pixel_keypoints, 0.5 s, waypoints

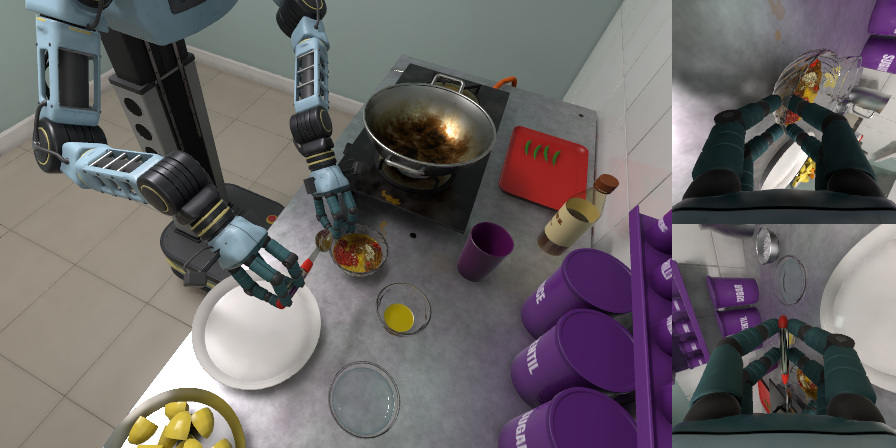R -75 100 560, 66 70 27, -61 28 74, 4, tips 19 -11 131, 19 10 130, -19 11 130, -19 -10 131. L 12 11 780, 28 95 15, 47 1 -88, 1, tips 19 7 131, 19 -10 131, -19 -7 130, -19 10 131. Camera 668, 6 -61 -79

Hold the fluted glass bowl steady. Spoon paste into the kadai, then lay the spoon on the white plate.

R365577525409662565403657557t500516493i499473484m499471481r499525486 L489424500506507503503506496t500491496i499513494m499514493r499486493
